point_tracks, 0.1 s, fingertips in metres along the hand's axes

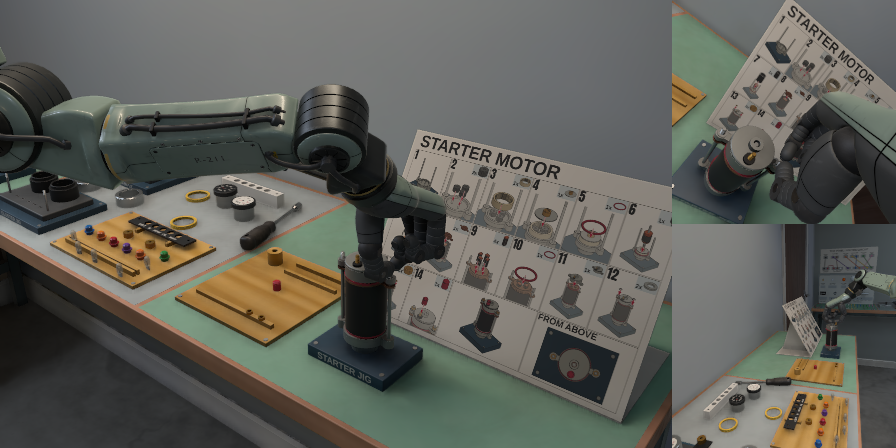R 74 64 882, 3 89 45, 69 -34 64, 0, tips 22 45 128, 25 67 130, 8 52 90, -13 48 80. Base. Camera 580, -1 -91 -42
0: (394.0, 186.9, 0.828)
1: (388.3, 276.9, 0.875)
2: (398.3, 270.8, 0.888)
3 thumb: (0.022, 0.045, 0.128)
4 index: (0.025, 0.067, 0.130)
5 middle: (0.008, 0.052, 0.090)
6 ring: (-0.013, 0.048, 0.080)
base: (0.000, 0.000, 0.000)

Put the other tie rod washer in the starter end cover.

0: (394.3, 182.7, 0.826)
1: (388.5, 273.3, 0.873)
2: (398.6, 267.1, 0.886)
3 thumb: (0.022, 0.046, 0.128)
4 index: (0.025, 0.067, 0.131)
6 ring: (-0.013, 0.049, 0.079)
base: (0.000, 0.000, -0.001)
